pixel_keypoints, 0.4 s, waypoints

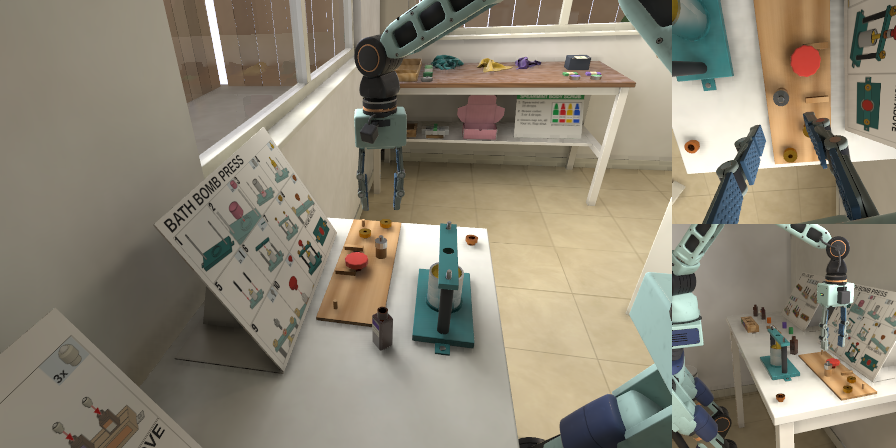R 93 -52 867, 6 86 50, -100 3 8, 52. Base. Camera 533, -5 -86 -50

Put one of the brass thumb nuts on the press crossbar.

R526400587545473584510476580 B500500500
